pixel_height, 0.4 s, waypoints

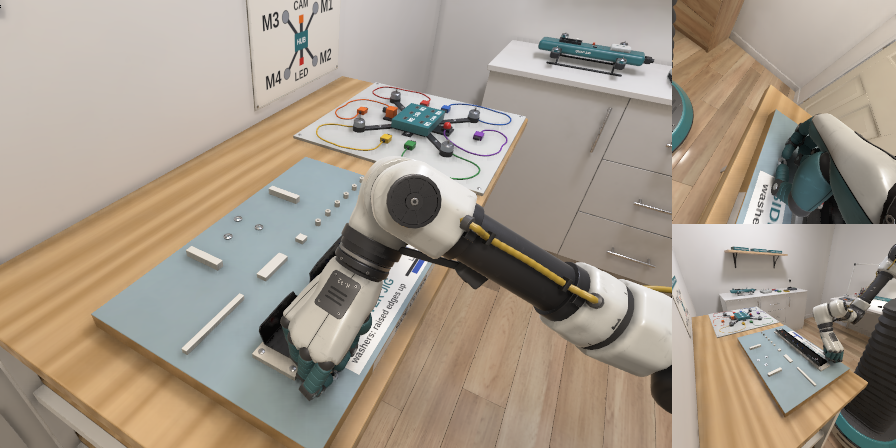R 10 434 283, -6 100 5, -60 0 -80, 1, tips 18 34 106, 19 57 108, 7 43 69, -9 40 61, -21 40 55. Base. Camera 459, 2 61 80, 100 -4 0

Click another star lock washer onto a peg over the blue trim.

R331300052500500500499t500506497i501495497m500500496r499500497l500500497 B500500500
